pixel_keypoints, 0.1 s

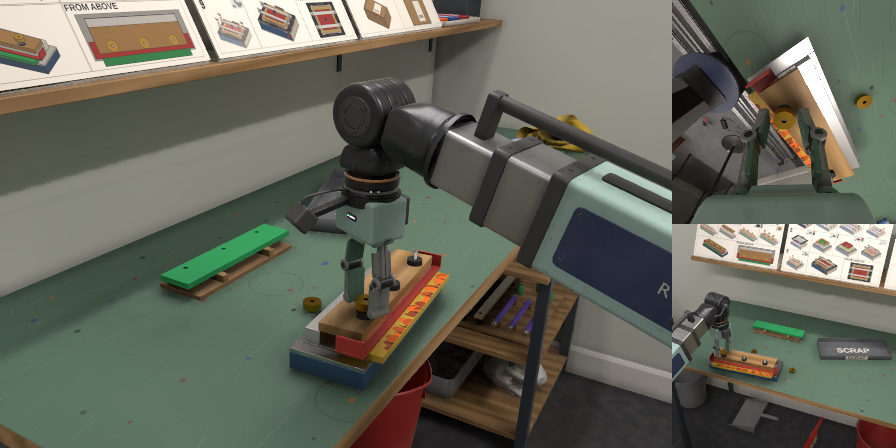R 37 89 814, -3 93 36, -56 -31 77, 37. Base. Camera 469, 3 -93 -36

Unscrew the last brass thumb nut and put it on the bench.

R534469500539617508519597493 B500500500
